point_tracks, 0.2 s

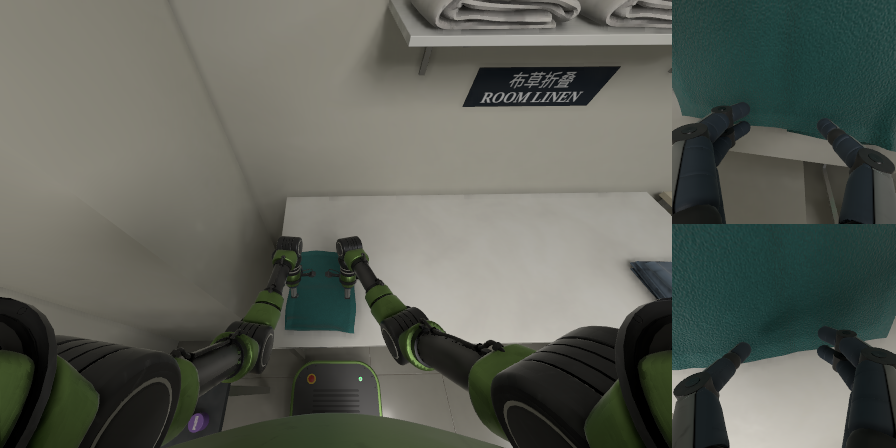R 45 252 983, 0 48 88, 2 -88 48, 74, tips 0 -46 146, 12 45 147, -12 45 147. L -161 248 985, 0 48 88, -1 88 -48, 74, tips 0 46 146, 12 -45 147, -12 -45 147. Base. Head 0 55. Camera 1802, 0 -57 -82
0: (347.0, 275.0, 0.878)
1: (345.8, 294.9, 0.961)
2: (345.7, 272.4, 1.006)
3: (0.000, -0.046, 0.146)
4: (0.012, 0.045, 0.147)
5: (-0.012, 0.045, 0.147)
10: (291.8, 274.3, 0.879)
11: (295.3, 294.1, 0.962)
12: (297.3, 271.5, 1.007)
13: (0.000, 0.046, 0.146)
14: (0.012, -0.045, 0.147)
15: (-0.012, -0.045, 0.147)
base: (0.000, 0.000, 0.000)
head: (0.001, 0.958)

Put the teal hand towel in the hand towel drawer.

0: (346.7, 273.9, 0.898)
1: (345.7, 295.9, 0.971)
2: (345.5, 274.2, 1.024)
10: (292.8, 273.0, 0.900)
11: (295.7, 295.2, 0.972)
12: (298.0, 273.4, 1.026)
head: (-0.002, 0.958)
